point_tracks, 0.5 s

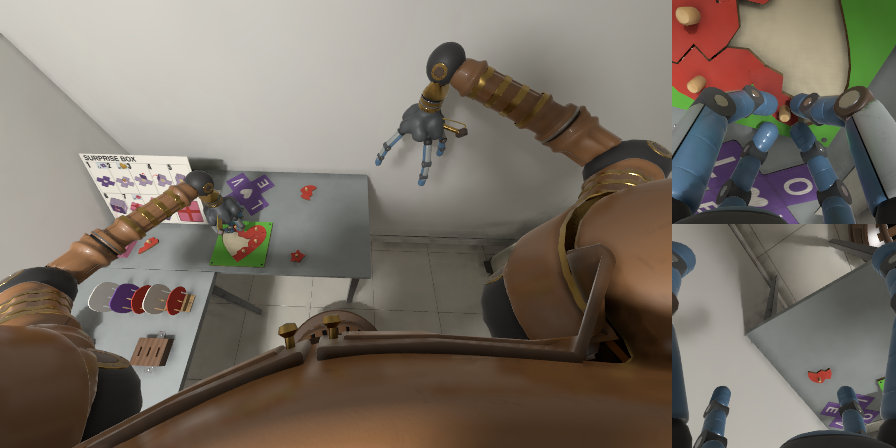R 251 -230 762, 0 48 87, -98 17 -10, 195, tips 0 -110 179, 109 0 179, 0 109 179, -109 0 179. L -436 7 963, 0 48 87, -47 77 -43, 25, tips 0 22 179, 23 0 179, 0 -22 179, -22 0 179. Base. Camera 1686, 0 -48 -88
0: (420.7, 124.7, 0.657)
1: (438.5, 151.0, 0.772)
2: (378.4, 159.9, 0.752)
3: (0.000, -0.110, 0.179)
4: (0.109, 0.000, 0.179)
5: (0.000, 0.109, 0.179)
6: (-0.109, 0.000, 0.179)
10: (221.3, 209.5, 0.858)
11: (230.2, 228.6, 0.954)
12: (237.1, 220.5, 0.973)
13: (0.000, 0.022, 0.179)
14: (0.023, 0.000, 0.179)
15: (0.000, -0.022, 0.179)
16: (-0.022, 0.000, 0.179)
base: (0.000, 0.000, 0.000)

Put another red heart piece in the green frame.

0: (420.8, 124.8, 0.657)
1: (438.6, 151.0, 0.772)
2: (378.4, 159.9, 0.752)
10: (194.2, 202.8, 0.799)
11: (206.4, 223.7, 0.895)
12: (214.4, 215.3, 0.914)
15: (0.000, -0.023, 0.179)
